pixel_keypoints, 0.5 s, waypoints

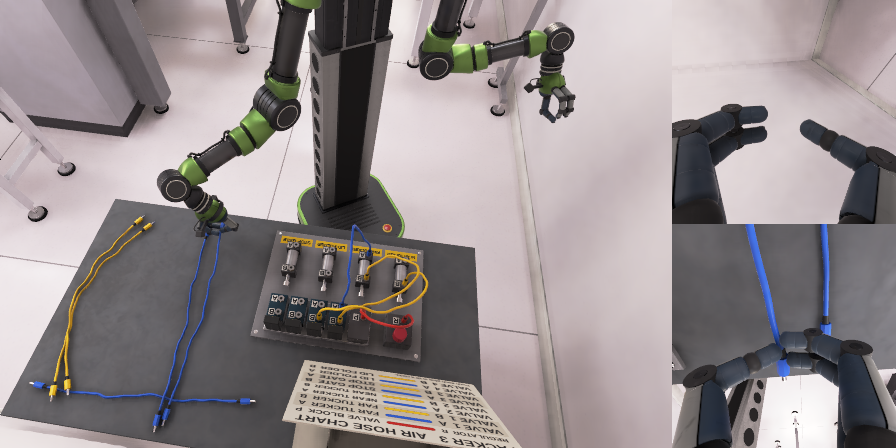R -357 24 1173, -3 51 86, -99 -14 5, 0, tips 0 -11 128, 12 5 130, -12 9 129. L 684 -319 1170, 18 98 -3, 0 3 100, 31, tips 0 24 129, 12 -24 130, -12 -24 130. Base. Camera 1073, 2 -51 -86

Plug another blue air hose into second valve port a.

R374479500386511500382509500t500514491i500488492m500490494 L712288500714349504725340496t500500500i500500500m500500500 B500501500
